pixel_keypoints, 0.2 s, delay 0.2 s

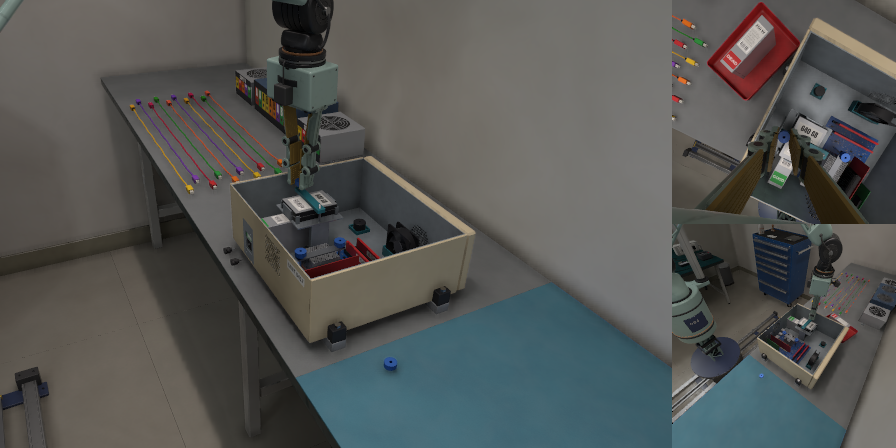R -75 -104 1209, -5 85 52, 75 37 -54, 21. Base. Camera 1512, 5 -85 -52

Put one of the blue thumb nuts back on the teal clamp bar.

R465349502459424501469432503 B500500500
